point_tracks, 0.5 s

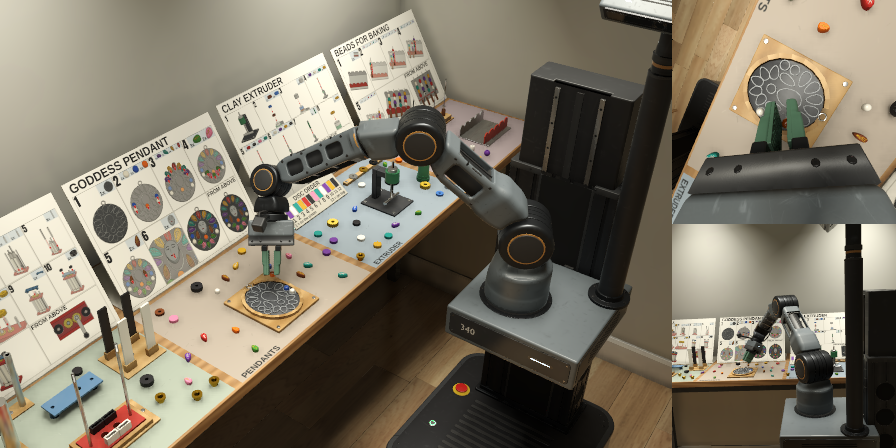R -137 96 1700, 1 100 -2, -100 1 -1, 11. Base. Camera 1879, 0 -83 -56
0: (270.5, 211.8, 1.702)
1: (278.0, 268.1, 1.700)
2: (263.6, 268.2, 1.700)
base: (0.000, 0.000, 0.000)

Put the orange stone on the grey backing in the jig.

0: (277.3, 232.1, 1.670)
1: (285.9, 289.2, 1.669)
2: (272.4, 289.7, 1.668)
